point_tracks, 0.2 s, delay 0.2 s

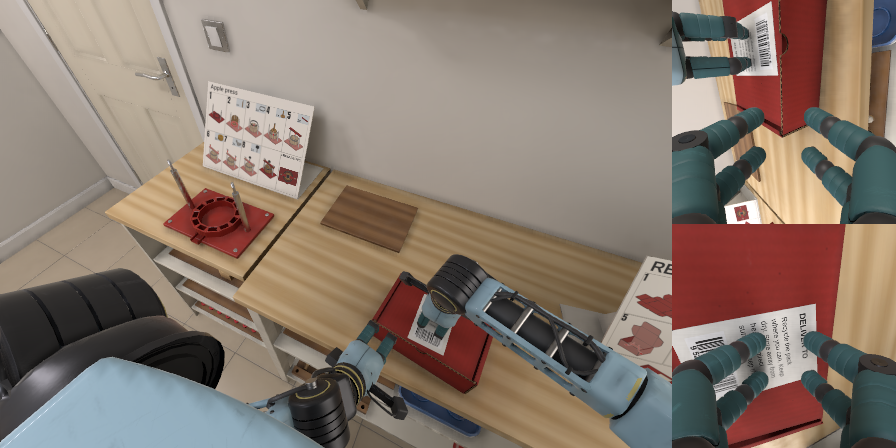R 220 189 637, 17 45 88, 54 -79 30, 28, tips 18 -21 130, 19 23 131, -19 23 131, -19 -21 130. L 79 232 564, 45 -3 89, -38 90 23, 30, tips 19 23 131, 19 -23 131, -19 -23 131, -19 23 131. Base. Head 35 48. Camera 696, 0 -67 -74
0: (445.9, 298.1, 0.531)
1: (432.3, 320.6, 0.629)
2: (442.1, 301.1, 0.644)
3: (0.018, -0.021, 0.130)
4: (0.019, 0.023, 0.131)
5: (-0.019, 0.023, 0.131)
6: (-0.019, -0.021, 0.130)
10: (351.0, 375.7, 0.457)
11: (371.3, 355.2, 0.570)
12: (382.0, 334.1, 0.558)
13: (0.019, 0.023, 0.131)
14: (0.019, -0.023, 0.131)
15: (-0.019, -0.023, 0.131)
16: (-0.019, 0.023, 0.131)
base: (0.000, 0.000, 0.000)
head: (0.610, 0.838)

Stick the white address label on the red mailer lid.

0: (447.3, 297.4, 0.517)
1: (432.9, 321.2, 0.615)
2: (443.6, 299.9, 0.630)
3: (0.018, -0.024, 0.132)
6: (-0.019, -0.023, 0.132)
10: (351.4, 374.5, 0.459)
11: (371.5, 354.3, 0.571)
12: (382.1, 333.4, 0.560)
head: (0.608, 0.839)
